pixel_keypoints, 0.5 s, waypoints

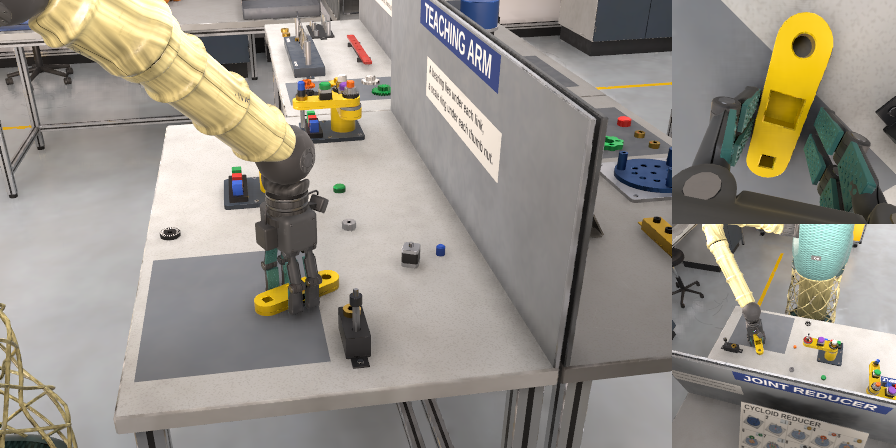R -69 104 1161, 2 88 47, 57 38 -73, 57. Base. Camera 652, -2 -88 -47

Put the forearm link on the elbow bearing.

R451498501443582501468615501 B500500500
